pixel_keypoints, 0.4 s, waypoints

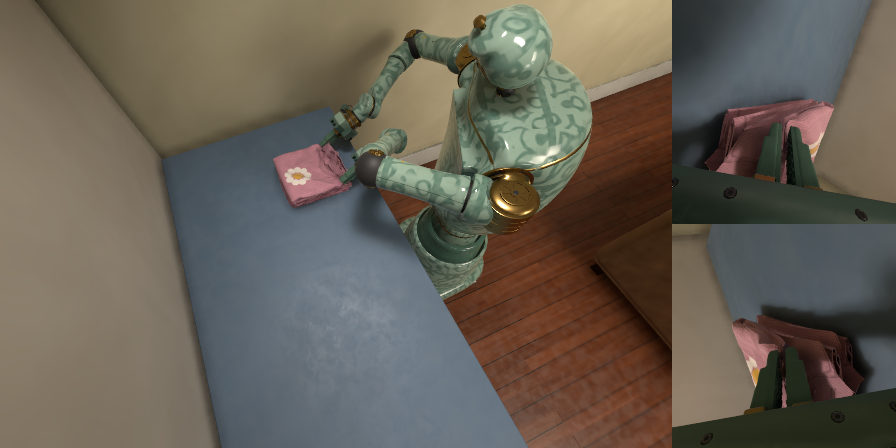R -44 -297 1173, -77 56 31, 49 19 85, 6. L 29 -154 1097, -76 57 32, -50 -19 -85, 7. Base. Camera 971, -2 -46 -89

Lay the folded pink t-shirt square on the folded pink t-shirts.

R514348501486377497491382506 L536400502508431506510433498 B500500500
